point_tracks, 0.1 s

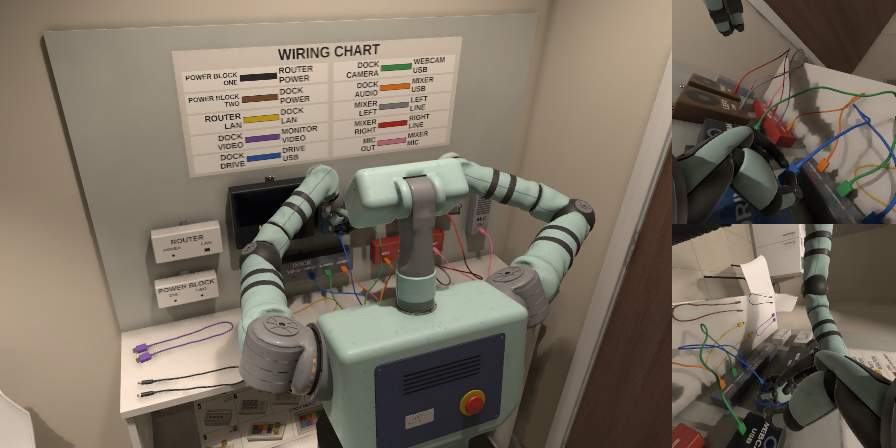R 145 -27 1265, -22 37 90, -94 16 -29, 27, tips 13 20 105, 18 60 106, 3 59 105. L 10 30 1377, -26 76 60, -91 2 -42, 2, tips 16 -28 91, 15 -48 92, 5 -38 52. Base. Camera 921, 1 -88 -48
0: (408.0, 192.3, 1.157)
1: (399.9, 211.0, 1.272)
2: (383.1, 213.8, 1.258)
3: (0.013, 0.020, 0.105)
4: (0.018, 0.060, 0.106)
5: (0.003, 0.059, 0.105)
10: (350.8, 199.9, 1.305)
11: (335.1, 233.8, 1.372)
12: (342.4, 233.5, 1.381)
13: (0.016, -0.028, 0.091)
14: (0.015, -0.048, 0.092)
15: (0.005, -0.038, 0.052)
base: (0.000, 0.000, 0.000)

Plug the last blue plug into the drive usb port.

0: (397.5, 209.2, 1.152)
1: (388.0, 224.6, 1.268)
2: (373.5, 227.2, 1.255)
3: (0.013, 0.028, 0.102)
4: (0.018, 0.054, 0.104)
5: (0.003, 0.055, 0.104)
10: (350.9, 199.8, 1.304)
11: (335.6, 233.7, 1.372)
12: (342.0, 233.5, 1.381)
13: (0.016, -0.040, 0.084)
14: (0.017, -0.038, 0.086)
